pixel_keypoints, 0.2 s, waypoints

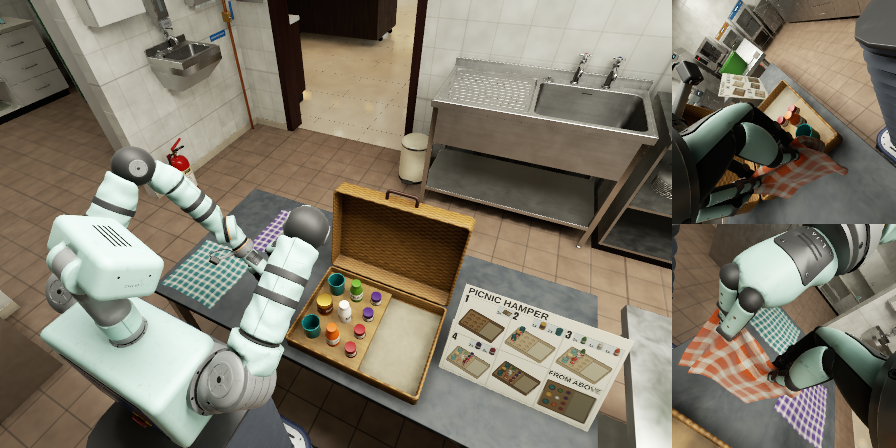R -186 128 1144, 4 71 70, -89 -29 35, 0, tips 15 31 105, 19 42 106, 6 39 105. L -223 178 1094, 5 71 70, -89 -29 35, 0, tips 12 -29 105, 18 -41 105, 4 -41 106. Base. Camera 1944, -5 -71 -70

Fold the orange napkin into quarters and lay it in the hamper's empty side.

R435520501444559501439556501t501522491i497485493m499494496 L419547500423583501431587499t503476490i498513494m500509495 B501450500
